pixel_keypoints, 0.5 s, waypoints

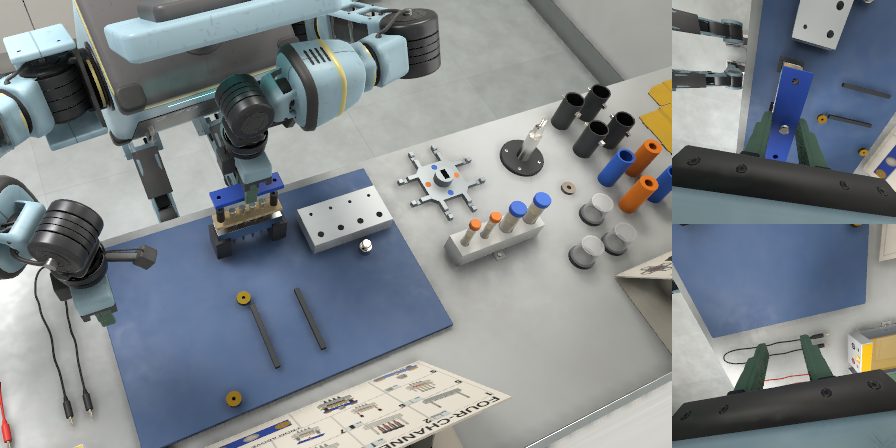R -358 124 923, -11 52 84, 42 80 -44, 42. L -157 -63 1052, -11 52 84, 43 79 -43, 31. Base. Camera 1066, 11 -52 -85

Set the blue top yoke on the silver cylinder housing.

R249565500 L409384506415462507406434503 B500500500
